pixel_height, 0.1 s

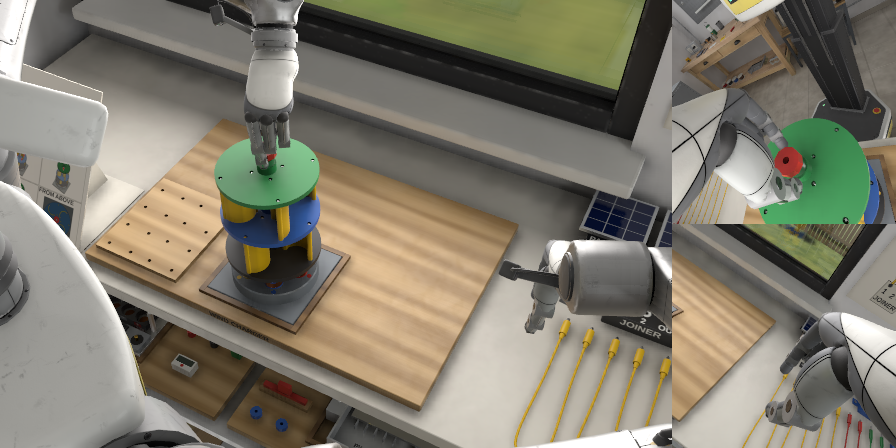R 254 817 647, -17 98 6, 33 0 95, 23, tips 14 24 134, 16 78 136, 7 46 80, -11 43 71. L -107 780 918, 0 100 0, 4 0 100, 23, tips 14 -23 134, 17 -78 135, 6 -47 80, -11 -43 71. Camera 1086, 0 72 70, 100 0 0

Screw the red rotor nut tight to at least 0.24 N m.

R534306269500500500499t500499500i500500500m500500500r500500500 L264148306500500500497t501496500i500504500m500500499r500500500
